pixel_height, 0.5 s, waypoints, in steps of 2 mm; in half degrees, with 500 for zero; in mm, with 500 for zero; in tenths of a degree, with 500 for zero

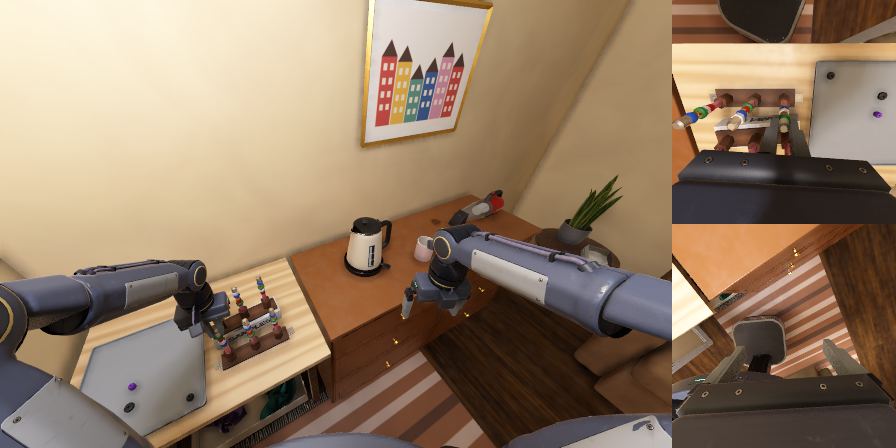R 232 504 318, 0 100 0, 100 0 5, 110. L -328 599 318, 0 100 -1, -93 0 -38, 15. Base. Camera 1567, 0 60 80, 100 0 0

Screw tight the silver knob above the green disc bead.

R428310531500500499500 L215330484500488500515 B500500500
